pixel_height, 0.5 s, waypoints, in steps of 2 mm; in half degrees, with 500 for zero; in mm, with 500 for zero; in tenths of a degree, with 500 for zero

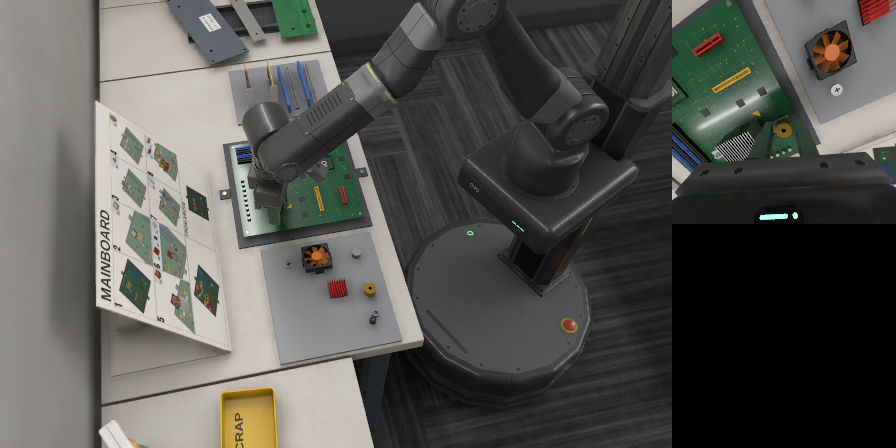R -102 989 727, 0 100 0, -18 0 -98, 30. Base. Camera 1882, 1 82 58, 100 -1 0

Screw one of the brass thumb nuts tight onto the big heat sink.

R276211446500512500484 B500500500
